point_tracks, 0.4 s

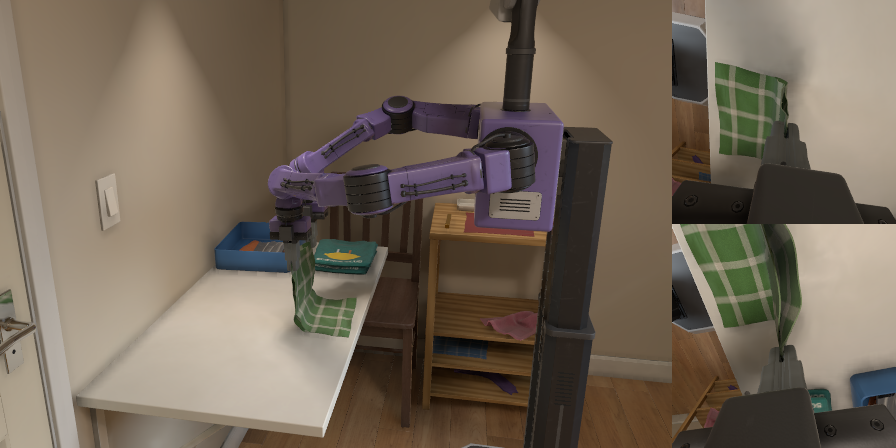R -69 51 1707, 4 96 28, -98 -2 22, 3. L -108 103 1546, 5 96 28, -98 -2 22, 3. Base. Camera 1526, 0 -95 -31
0: (307.8, 199.4, 1.673)
1: (314.2, 241.3, 1.705)
2: (306.3, 241.1, 1.710)
10: (289.0, 218.1, 1.512)
11: (287.9, 263.8, 1.548)
12: (296.6, 264.0, 1.543)
base: (0.000, 0.000, 0.000)

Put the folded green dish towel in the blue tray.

0: (304.5, 206.8, 1.680)
1: (307.6, 248.4, 1.713)
2: (300.7, 247.8, 1.717)
10: (285.4, 226.2, 1.518)
11: (281.3, 270.9, 1.556)
12: (289.7, 271.8, 1.552)
